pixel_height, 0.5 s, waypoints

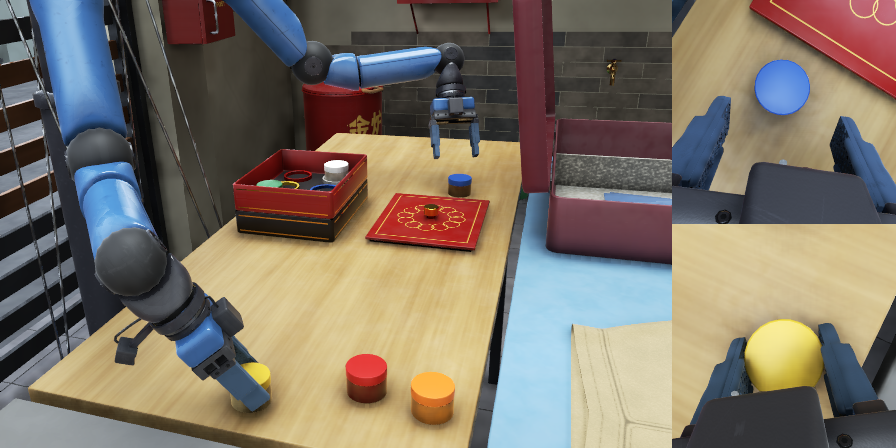R -125 498 669, 50 85 15, 27 1 -96, 52. L 259 437 1424, 2 85 -52, -100 0 -4, 78. Base. Camera 526, -1 39 92, 100 4 0

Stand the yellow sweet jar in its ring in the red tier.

R251309101500493500492 L455151089 B500500500
